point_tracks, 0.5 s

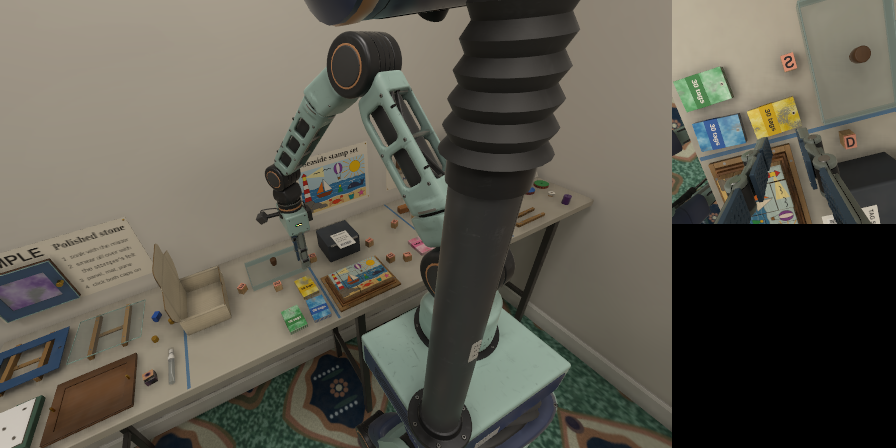R -101 102 922, 11 81 58, -43 -49 76, 33. Base. Camera 1519, -11 -81 -58
0: (294.1, 224.8, 0.853)
1: (304.7, 262.1, 0.902)
2: (298.6, 252.0, 0.942)
base: (0.000, 0.000, 0.000)

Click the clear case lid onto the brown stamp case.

0: (262.3, 217.6, 0.922)
1: (273.7, 252.5, 0.971)
2: (269.4, 243.4, 1.012)
